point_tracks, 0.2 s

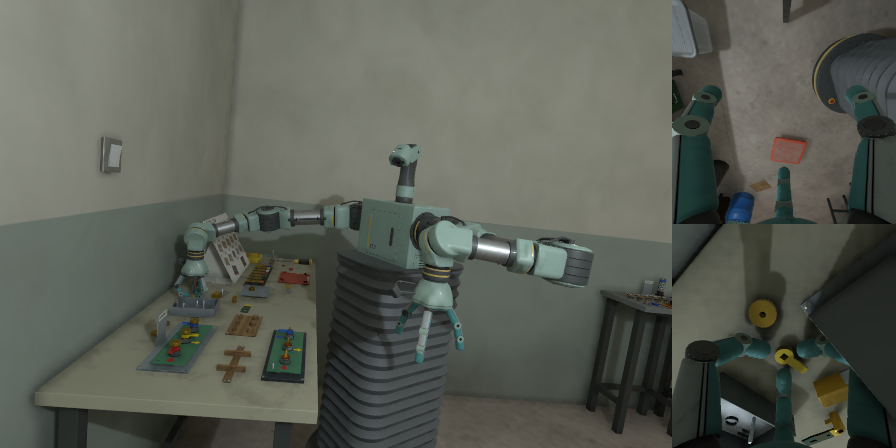R -536 274 1403, -11 98 16, 90 3 44, 33, tips 0 -25 132, 21 12 132, -21 12 132. L 205 272 852, -12 99 11, -60 -16 78, 142, tips 0 82 147, 71 -41 147, -71 -41 147. Base. Camera 488, 11 -99 -11
0: (194.2, 265.0, 1.384)
1: (185.2, 296.0, 1.391)
2: (200.1, 295.2, 1.414)
3: (0.000, -0.025, 0.132)
4: (0.021, 0.012, 0.132)
5: (-0.021, 0.012, 0.132)
10: (432.3, 291.0, 0.839)
11: (398.7, 328.3, 0.916)
12: (455.0, 357.3, 0.789)
13: (0.000, 0.082, 0.147)
14: (0.071, -0.041, 0.147)
15: (-0.071, -0.041, 0.147)
base: (0.000, 0.000, 0.000)

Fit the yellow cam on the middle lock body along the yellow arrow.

0: (194.4, 266.6, 1.384)
1: (185.3, 297.7, 1.392)
2: (200.2, 296.8, 1.415)
3: (0.000, -0.024, 0.132)
5: (-0.022, 0.012, 0.132)
10: (432.4, 291.0, 0.839)
11: (398.8, 328.2, 0.916)
12: (455.1, 357.3, 0.789)
base: (0.000, 0.000, -0.001)
